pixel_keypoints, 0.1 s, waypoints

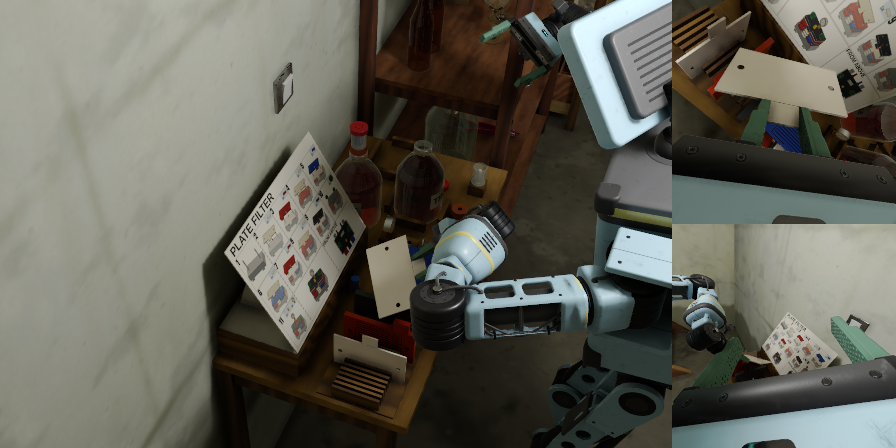R 350 -344 1711, -81 47 -36, -56 -81 20, 110. L 183 91 1771, -61 44 65, -15 -88 45, 35. Base. Camera 1544, 0 -71 -71

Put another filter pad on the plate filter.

R706220500684289500647218500 L630530517587544513588573514
